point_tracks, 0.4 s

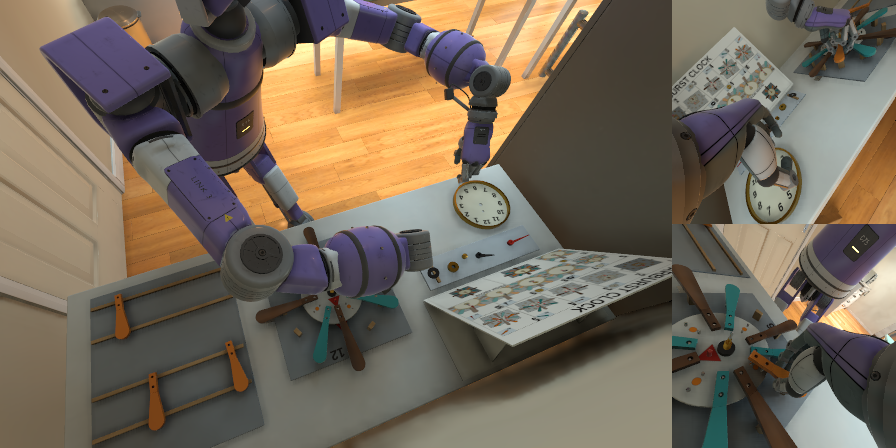R 49 91 790, -3 48 88, -76 -58 29, 15, tips 15 31 125, 24 60 126, 6 62 126, -10 42 56. L 321 -138 843, -3 47 88, 6 -88 48, 21, tips 17 -21 107, 17 -72 108, 6 -43 74, -10 -40 66. Base. Camera 785, 3 -48 -88
0: (359.2, 238.7, 0.685)
1: (360.2, 264.2, 0.785)
2: (349.2, 255.6, 0.795)
3: (0.015, 0.031, 0.125)
4: (0.024, 0.060, 0.126)
5: (0.006, 0.062, 0.126)
6: (-0.010, 0.042, 0.056)
10: (475.2, 138.7, 0.738)
11: (455.6, 164.6, 0.853)
12: (457.4, 177.1, 0.834)
13: (0.017, -0.021, 0.107)
14: (0.017, -0.072, 0.108)
15: (0.006, -0.043, 0.074)
16: (-0.010, -0.040, 0.066)
base: (0.000, 0.000, 0.000)

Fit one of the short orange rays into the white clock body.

0: (359.5, 239.6, 0.688)
1: (358.3, 262.9, 0.791)
2: (351.6, 258.3, 0.796)
3: (0.016, 0.044, 0.121)
4: (0.023, 0.054, 0.124)
5: (0.006, 0.055, 0.123)
10: (475.2, 138.7, 0.738)
11: (455.6, 164.5, 0.853)
12: (457.4, 177.2, 0.834)
15: (0.006, -0.043, 0.073)
